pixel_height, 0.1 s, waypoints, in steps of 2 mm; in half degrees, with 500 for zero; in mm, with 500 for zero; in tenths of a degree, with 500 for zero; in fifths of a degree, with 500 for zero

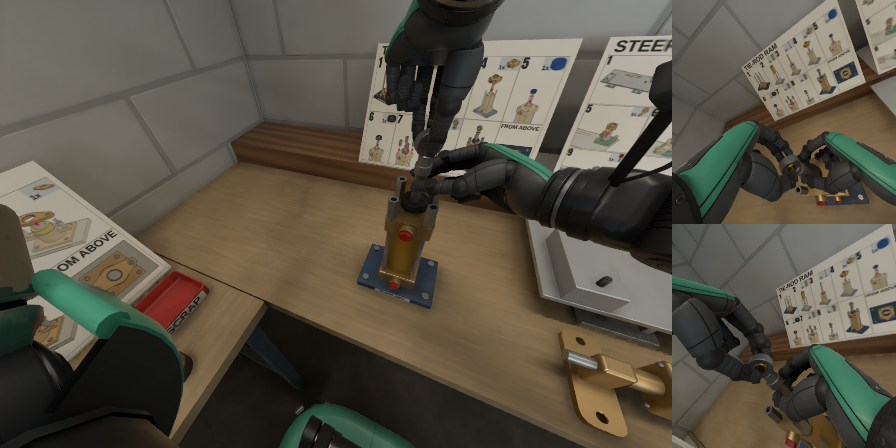R 108 188 267, -88 38 30, 32 -1 95, 8, tips 16 34 123, 23 57 125, 5 59 124, -10 41 62, -21 40 57. L 104 127 268, 1 100 0, -10 0 -100, 20, tips 17 -28 124, 24 -64 126, 7 -62 125, -10 -41 62, -21 -39 55. Base. Head 24 36. Camera 1255, -5 71 71, 100 7 0

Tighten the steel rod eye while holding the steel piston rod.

R421180533500500500492t504534483i497481492m500485493r500501496l500500497 L429136564500468500492t498498501i500507499m500505500r500500504l500500504 B500500500 E500496
